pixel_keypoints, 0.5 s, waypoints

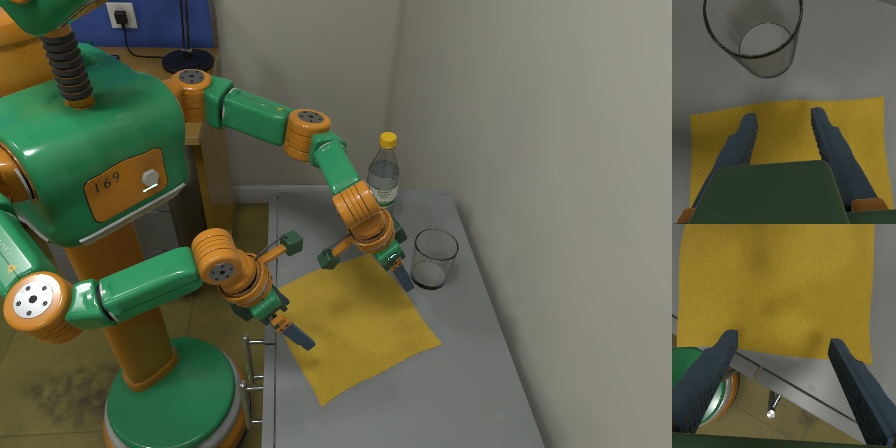R -67 155 792, 35 51 79, 50 61 -62, 80. L 109 87 874, 36 50 79, 48 63 -61, 47. Camera 738, 5 -72 -69

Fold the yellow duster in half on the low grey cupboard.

R422605517446623507468676524 L542532514
